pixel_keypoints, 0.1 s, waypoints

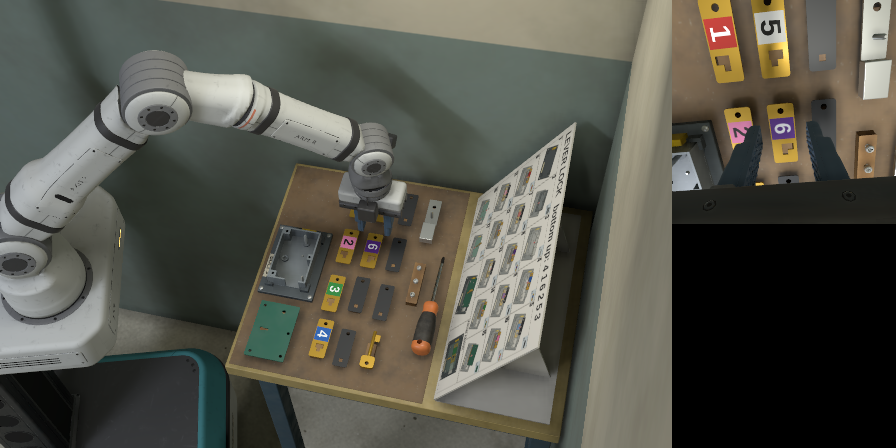R 71 3 1780, 7 55 83, 96 19 -21, 38. Base. Camera 1544, -8 -55 -83

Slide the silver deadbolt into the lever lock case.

R563433503549488502580495503 B501500500
